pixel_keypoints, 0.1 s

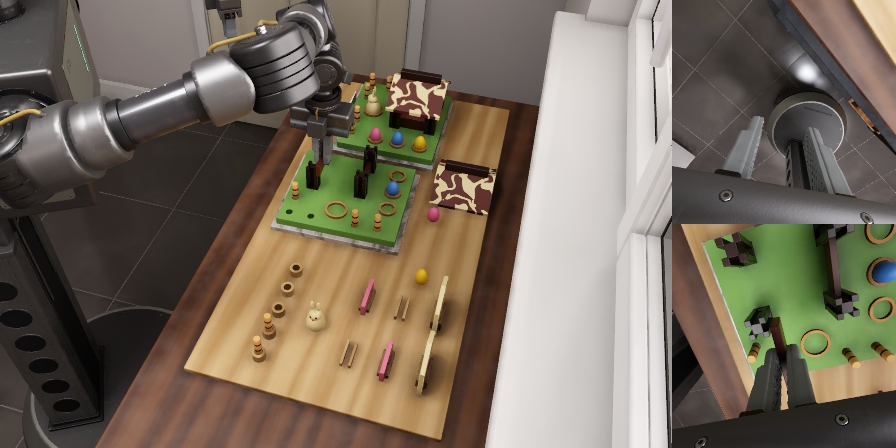R -26 -132 1312, -1 69 72, 96 21 -18, 7. L -231 -411 1483, 0 69 73, 29 70 -66, 40. Camera 1006, 0 -69 -73

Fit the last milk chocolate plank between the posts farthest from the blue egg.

R481301532475373531490377530 L388146500
